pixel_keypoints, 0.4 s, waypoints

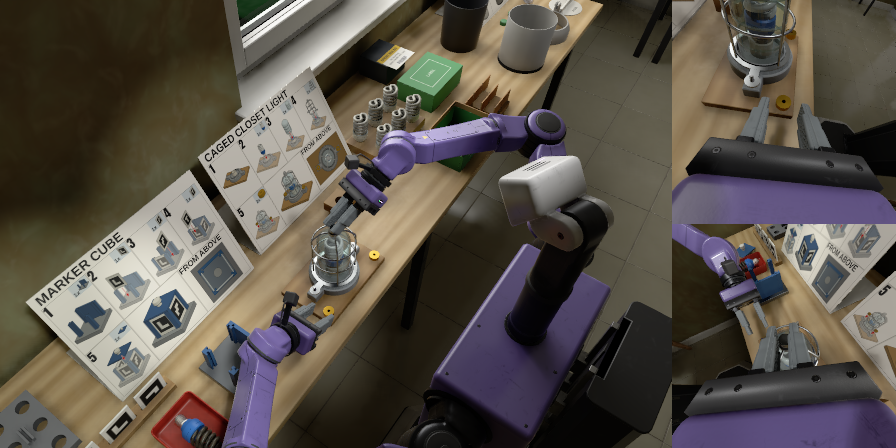R -5 2 1212, -66 74 14, -60 -62 50, 17. L -38 205 1240, 49 -19 85, 81 45 -37, 41. Base. Camera 1153, -1 -63 -78

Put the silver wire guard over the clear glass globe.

R533440501501507503493495499 L452664500493645500471625500 B500500500
